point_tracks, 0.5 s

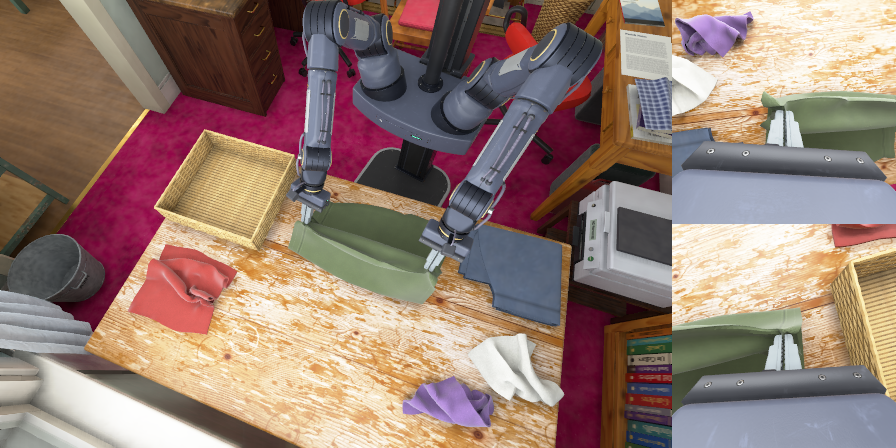R -93 -17 1023, -18 70 69, -86 -46 24, 3. L 244 106 851, -19 70 69, -85 -46 24, 2. Base. Camera 1837, -4 -41 -91
0: (310.1, 187.4, 0.941)
1: (308.2, 219.1, 1.021)
2: (302.1, 215.8, 1.026)
10: (449.2, 232.3, 0.769)
11: (425.5, 261.7, 0.854)
12: (433.4, 266.0, 0.849)
base: (0.000, 0.000, 0.000)

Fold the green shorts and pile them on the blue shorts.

0: (301.9, 193.9, 0.933)
1: (299.8, 225.1, 1.013)
2: (294.5, 222.1, 1.018)
10: (439.6, 242.5, 0.758)
11: (416.7, 271.4, 0.843)
12: (423.8, 275.4, 0.838)
base: (-0.031, -0.002, 0.015)
